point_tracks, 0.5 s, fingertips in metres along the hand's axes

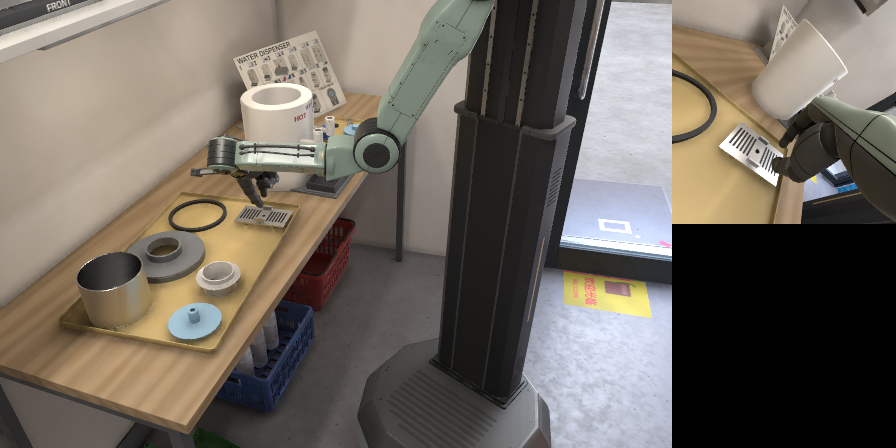R -198 -72 1551, 19 72 66, 22 -69 69, 8, tips 19 37 148, 21 76 150, 8 52 90, -13 48 79. Base. Camera 1683, -4 -83 -55
0: (247.1, 159.8, 1.471)
1: (258.7, 199.3, 1.541)
2: (262.0, 192.3, 1.561)
3 thumb: (0.019, 0.037, 0.148)
4 index: (0.021, 0.076, 0.150)
5 middle: (0.008, 0.052, 0.090)
6 ring: (-0.013, 0.048, 0.079)
base: (0.000, 0.000, 0.000)

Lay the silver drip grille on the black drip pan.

0: (241.4, 172.0, 1.493)
1: (255.7, 210.0, 1.562)
2: (259.0, 202.7, 1.582)
